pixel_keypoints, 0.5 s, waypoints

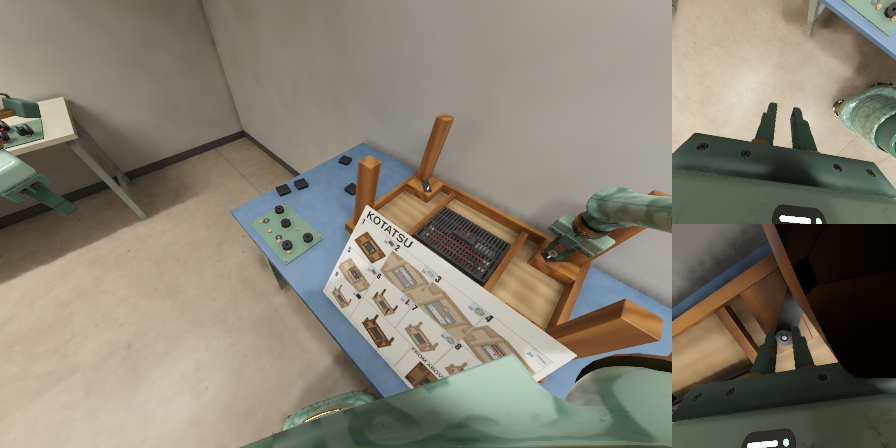R 655 84 670, 12 58 80, 45 69 -57, 21. L -493 -36 401, -10 48 87, 87 47 -16, 21. Base. Head -15 50. Camera 642, 0 -64 -77

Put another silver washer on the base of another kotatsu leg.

R743512519710541507716548525 L142392501 B500500500
